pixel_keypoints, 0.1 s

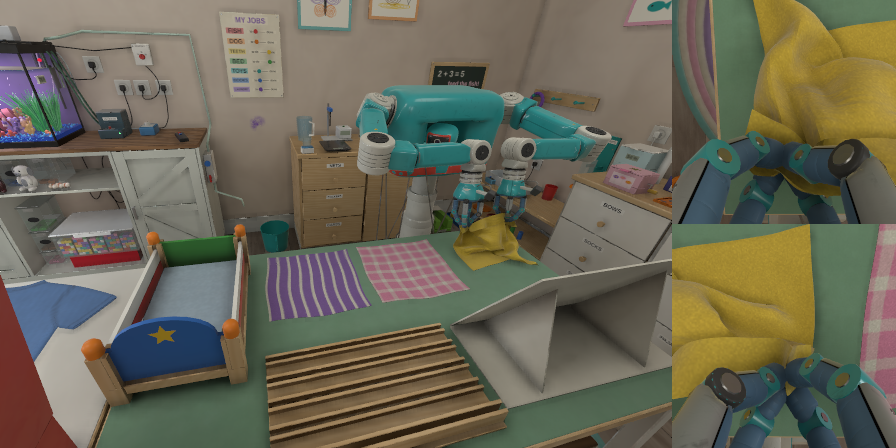R 398 -3 938, 2 95 31, -86 -14 49, 3, tips 0 -6 124, 10 0 123, 0 10 123, -7 0 123. L 544 -18 971, 2 95 31, -51 27 -81, 0, tips 0 6 121, 8 0 121, 0 -7 124, -9 0 123. Base. Camera 546, 3 -87 -50

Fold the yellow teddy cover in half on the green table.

R632440499630499501626497496t500537462i455500444m500456445r541500445 L675435500669492499669490499t500469469i460500451m500544442r543500447
